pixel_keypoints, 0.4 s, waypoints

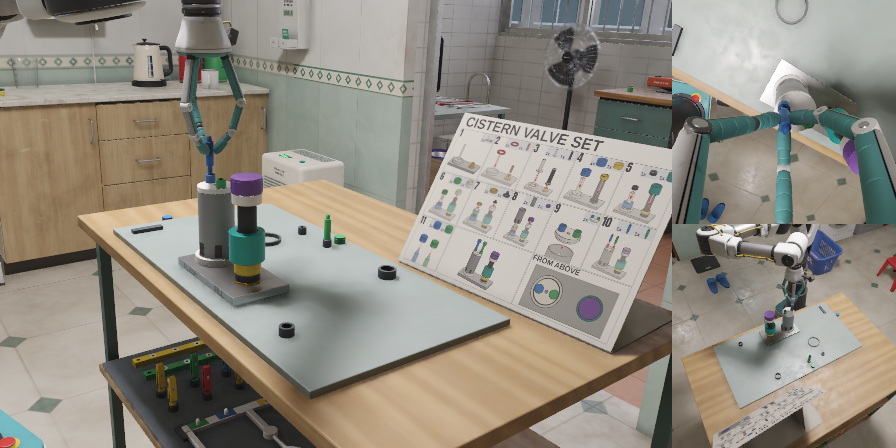R -208 -126 1073, -1 95 31, 59 26 -76, 8, tips 0 -10 199, 10 6 199, -8 4 199. Base. Camera 1240, 3 -95 -31

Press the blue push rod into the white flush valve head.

R370281503371390500376394506t500510497i486490494m512493495 B500500500
